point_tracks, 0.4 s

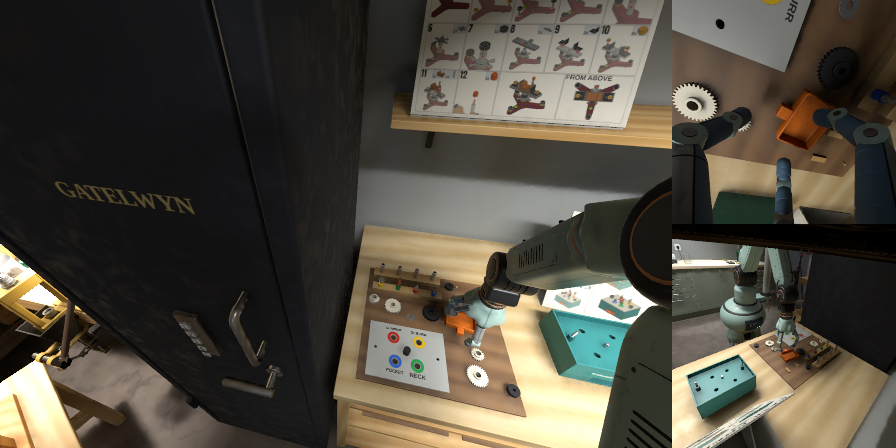R 356 268 673, 5 69 72, 36 -69 63, 73, tips 0 -47 147, 37 21 147, -37 21 147. Base. Camera 1567, 0 -76 -65
0: (485.6, 302.9, 0.586)
1: (467.8, 340.4, 0.644)
2: (468.6, 307.8, 0.703)
3: (0.000, -0.047, 0.147)
4: (0.037, 0.021, 0.147)
5: (-0.037, 0.021, 0.147)
base: (0.000, 0.000, 0.000)

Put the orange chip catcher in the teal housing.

0: (480.6, 301.7, 0.596)
1: (463.5, 332.1, 0.666)
2: (464.5, 310.7, 0.704)
3: (0.000, -0.029, 0.147)
4: (0.024, 0.014, 0.147)
5: (-0.024, 0.014, 0.147)
